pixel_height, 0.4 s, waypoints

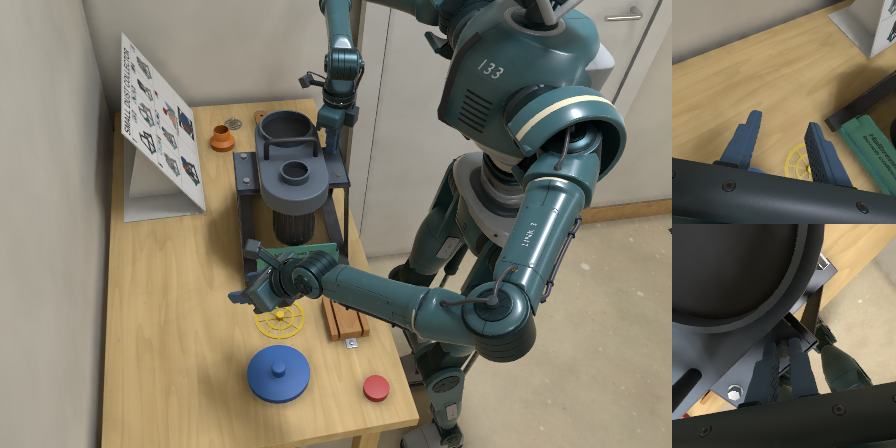R 48 861 1076, -4 100 0, 38 2 93, 12. L -109 899 700, -61 69 39, 53 0 85, 45. Base. Camera 1084, 5 72 70, 100 -6 0

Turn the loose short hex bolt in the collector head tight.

R331145223497565500510 L244286186 B500500500
